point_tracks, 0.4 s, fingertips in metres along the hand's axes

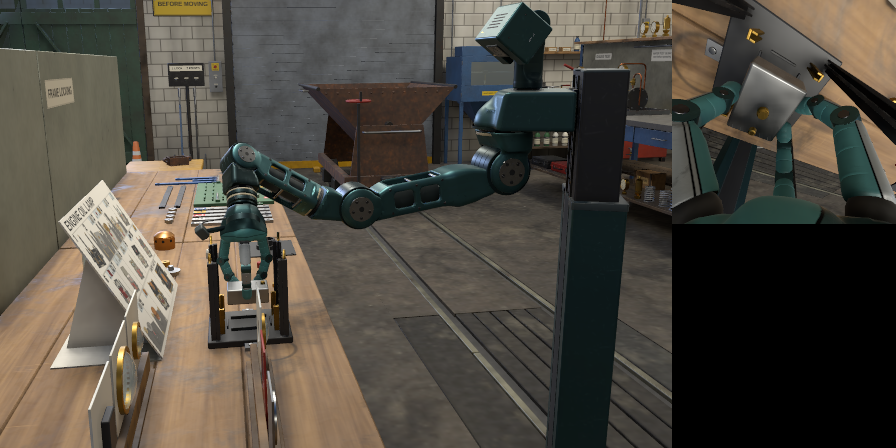R -179 117 1343, 2 97 24, -16 -23 96, 50, tips 0 -58 152, 18 10 153, -18 11 154. Base. Camera 517, -1 -97 -23
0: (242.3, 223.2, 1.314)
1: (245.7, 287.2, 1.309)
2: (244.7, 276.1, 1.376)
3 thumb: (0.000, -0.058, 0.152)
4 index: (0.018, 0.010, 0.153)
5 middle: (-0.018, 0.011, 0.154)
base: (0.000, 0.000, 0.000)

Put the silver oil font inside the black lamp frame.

0: (242.9, 227.4, 1.317)
1: (245.8, 290.1, 1.320)
2: (244.8, 281.1, 1.373)
3 thumb: (0.000, -0.022, 0.145)
4 index: (0.001, 0.001, 0.144)
5 middle: (-0.001, 0.001, 0.144)
